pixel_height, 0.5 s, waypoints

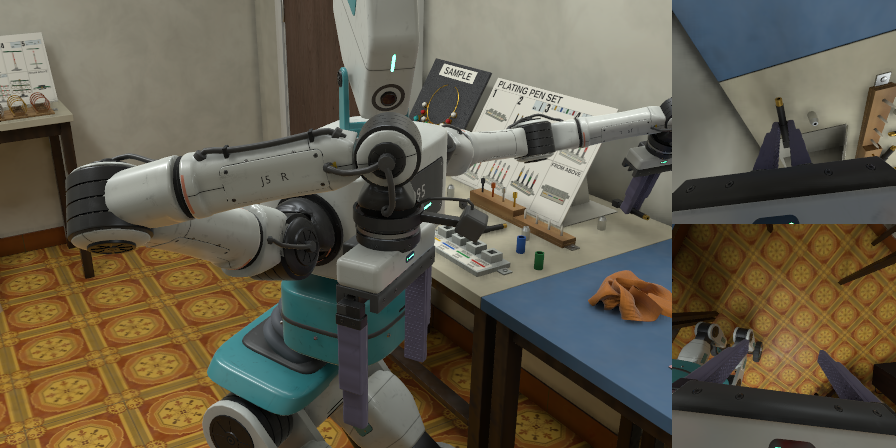R 45 476 700, 0 100 0, -52 0 -86, 128. L 669 663 1657, -13 93 35, -93 1 -37, 15. Base. Camera 718, -1 39 92, 100 2 0

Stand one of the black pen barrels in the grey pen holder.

R387379242 L581189129499499500485 B500500500
